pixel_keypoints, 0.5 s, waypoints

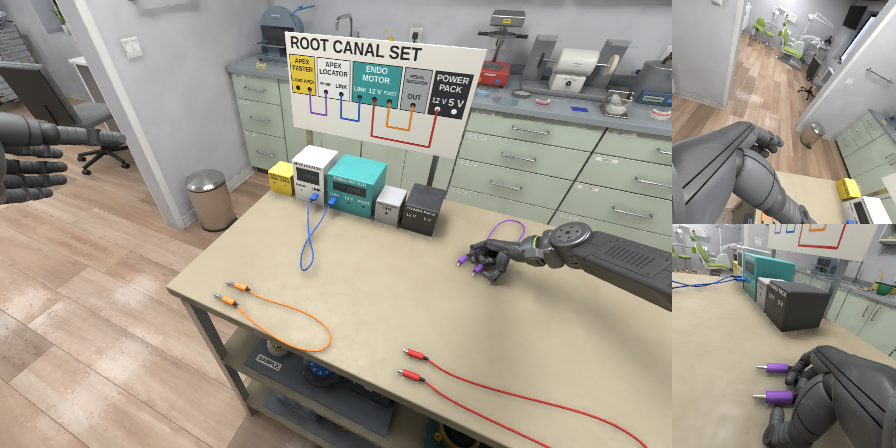R 335 109 717, -46 75 47, -29 -63 72, 18, tips 14 18 90, 14 60 91, 5 37 62, -8 34 55, -18 33 50. L -256 -75 302, 35 -18 92, 92 -10 -37, 81, tips 13 10 103, 18 -89 104, 3 -89 105, -11 -90 102, -24 -88 86. Base. Head -7 41. Camera 554, 0 -75 -66

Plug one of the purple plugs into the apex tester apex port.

R675512502643575505634560498t500505500i500495500m500500500r500500500l500500500 L093374500278371500217401500 B500500500
